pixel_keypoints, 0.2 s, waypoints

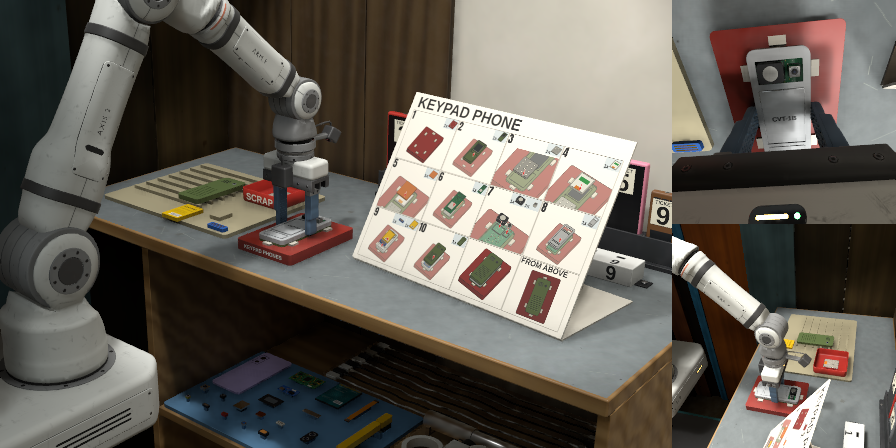R -70 -2 1782, -1 94 35, 77 23 -59, 57. Camera 665, 1 -94 -35

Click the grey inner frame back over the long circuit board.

R459415504445505502473518506
